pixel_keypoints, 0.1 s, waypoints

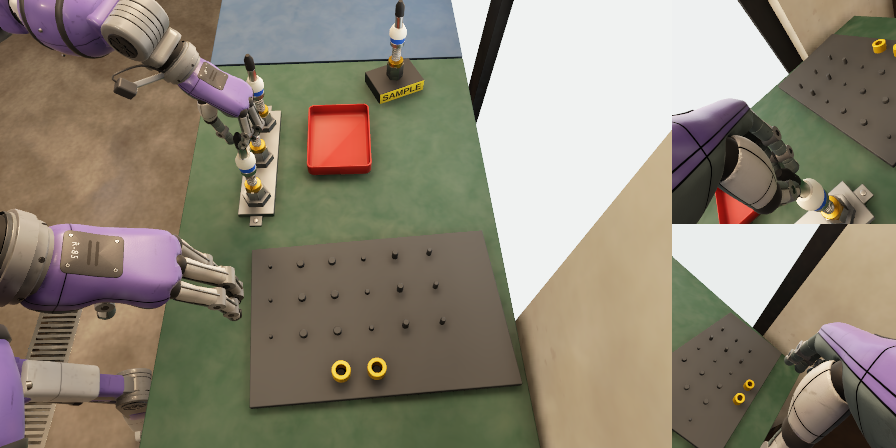R -159 69 460, 4 51 86, 98 -18 6, 96, tips 15 -12 123, 21 106 124, 4 106 125, -13 107 122. L -165 -143 811, 4 51 86, -98 -13 13, 8, tips 16 -36 124, 24 -58 125, 6 -60 125, -10 -40 61. Base. Camera 806, -4 -51 -86

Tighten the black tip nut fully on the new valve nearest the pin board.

R279515499271625499393591499 L383289500396369500407373499t500480492i498509497m500511495r500499496 B500500500
